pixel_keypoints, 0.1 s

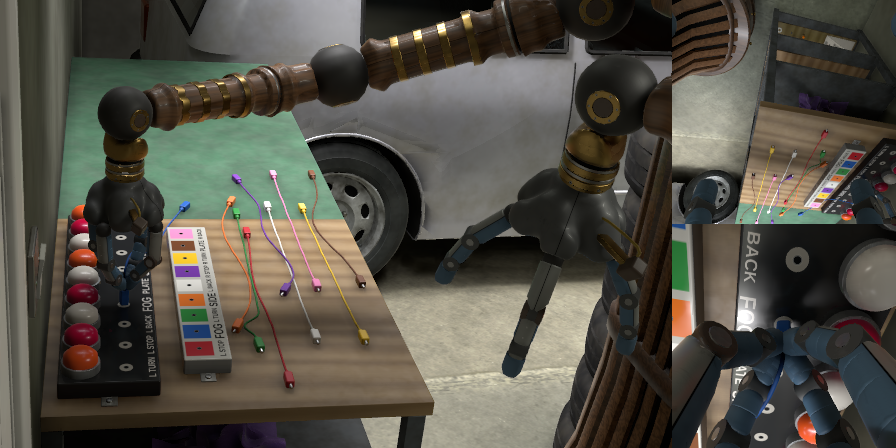R -345 88 1674, -9 91 41, -92 -24 32, 2, tips 0 -11 177, 10 -1 177, -1 10 177, -11 0 177. L 231 96 1199, -18 80 57, -36 49 -79, 195, tips 0 110 179, 110 0 179, 0 -110 179, -110 0 179. Base. Camera 885, 10 -90 -42

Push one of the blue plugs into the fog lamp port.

R289480500302587497275573503t500480502i520501501m501519502r482500502 L728498500 B500500500
